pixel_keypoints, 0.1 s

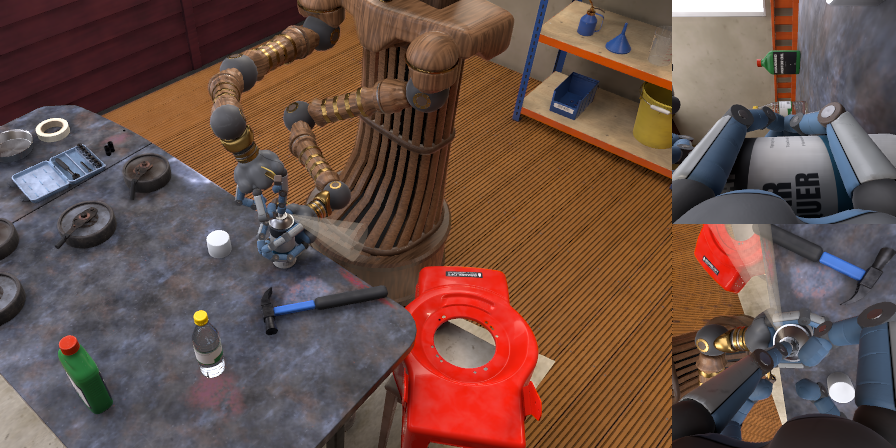R -143 -40 1653, 38 69 62, -92 20 34, 13, tips 0 2 178, 34 0 132, 0 34 132, -34 0 132. L -191 69 1692, -69 54 -49, -49 15 86, 2, tips 0 10 170, 9 1 170, 0 -12 170, -10 1 169. Camera 2064, 0 -71 -71

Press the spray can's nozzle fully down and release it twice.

R423433507451482507437485509t500498501i500500500m500499500r500500500 L459501499427538498429537502t504474478i475510481m505512493r519511487
